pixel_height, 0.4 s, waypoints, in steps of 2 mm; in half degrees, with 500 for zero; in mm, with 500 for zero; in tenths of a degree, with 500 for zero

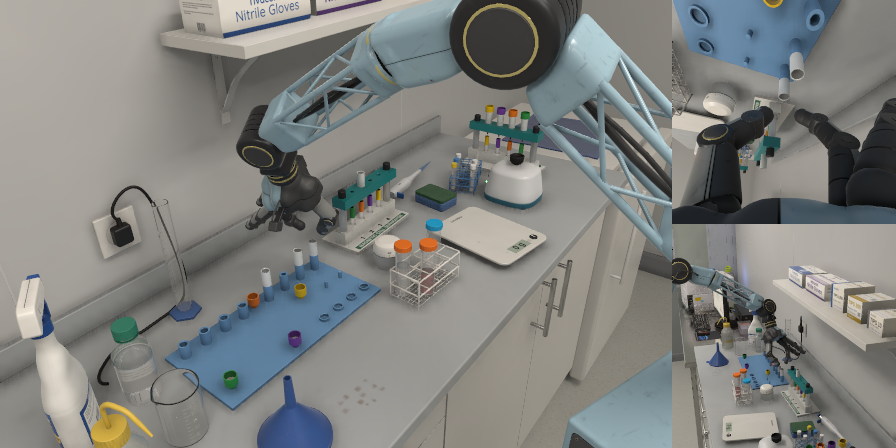R -87 570 1002, 18 88 45, -92 0 38, 28, tips 0 -26 176, 30 125 157, 0 25 178, -30 124 157. Base. Camera 1592, -3 50 87, 100 5 0

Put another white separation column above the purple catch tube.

R309228506502499499501t500500500i500500500m500500500r500500501 B500500500
